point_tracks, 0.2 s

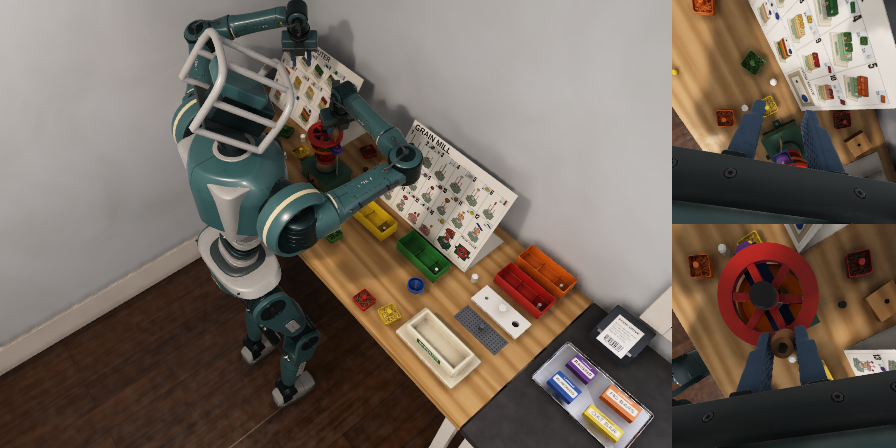R -4 -298 1617, -13 32 94, 92 -32 23, 22. L -114 -538 1680, 0 39 92, 100 -1 0, 37. Base. Camera 1371, 0 -61 -79
0: (338.9, 109.7, 1.505)
1: (327.7, 131.4, 1.613)
2: (339.9, 127.7, 1.622)
10: (298.3, 34.5, 1.570)
11: (309.4, 60.8, 1.680)
12: (292.1, 61.0, 1.680)
base: (0.000, 0.000, 0.000)

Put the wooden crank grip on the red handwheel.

0: (338.9, 113.7, 1.517)
1: (331.0, 133.9, 1.627)
2: (336.7, 132.2, 1.632)
10: (298.2, 34.4, 1.570)
11: (309.4, 60.8, 1.680)
12: (292.1, 61.0, 1.680)
